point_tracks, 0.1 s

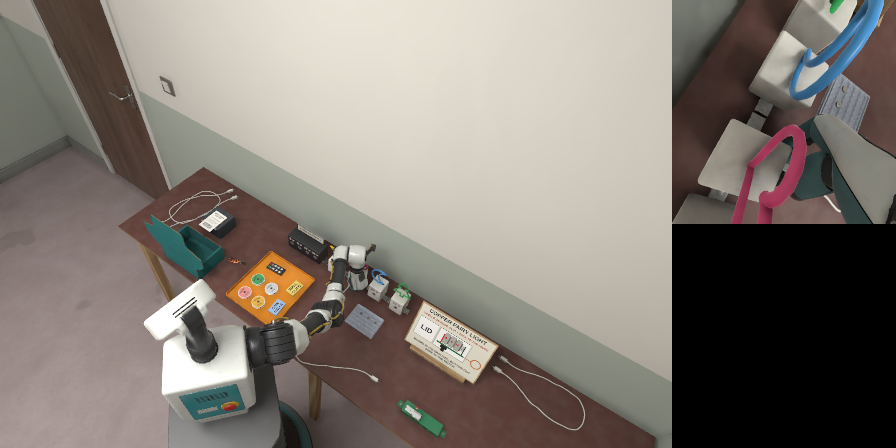R 71 260 1851, -44 29 85, 57 82 1, 8, tips 13 38 124, 24 60 126, 7 62 127, -10 43 56, -22 41 51. Base. Camera 1617, 4 -65 -76
0: (364.6, 276.6, 1.749)
1: (349.2, 279.0, 1.850)
2: (352.8, 284.1, 1.851)
3: (0.013, 0.038, 0.124)
4: (0.024, 0.060, 0.126)
5: (0.007, 0.062, 0.127)
6: (-0.010, 0.043, 0.056)
7: (-0.022, 0.041, 0.051)
base: (0.000, 0.000, 0.000)

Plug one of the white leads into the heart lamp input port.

0: (364.0, 276.4, 1.749)
1: (349.1, 279.4, 1.851)
2: (351.7, 283.1, 1.851)
3: (0.016, 0.045, 0.122)
4: (0.023, 0.053, 0.124)
5: (0.006, 0.053, 0.124)
6: (-0.011, 0.043, 0.056)
7: (-0.021, 0.041, 0.051)
